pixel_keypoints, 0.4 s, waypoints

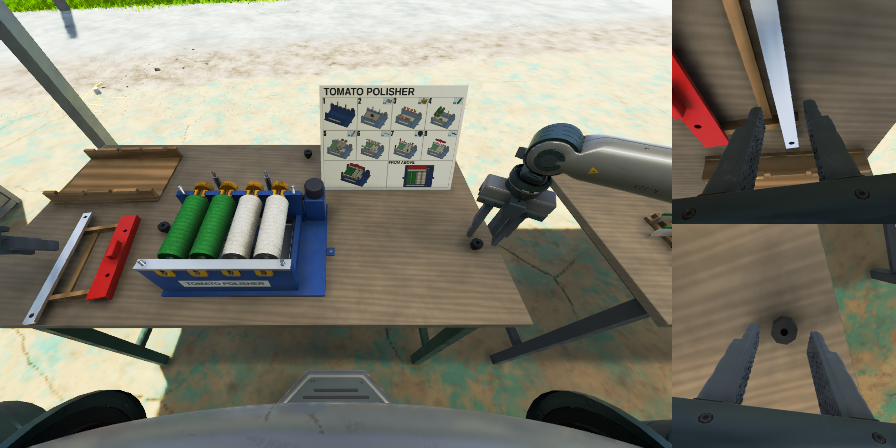R 377 30 633, 0 61 79, 89 36 -28, 48. L -693 55 579, -9 15 98, -98 15 -12, 40. Base. Head 0 52. Camera 568, 0 -61 -79

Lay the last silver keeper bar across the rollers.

R671468500 L165548582 B500500500 E501500
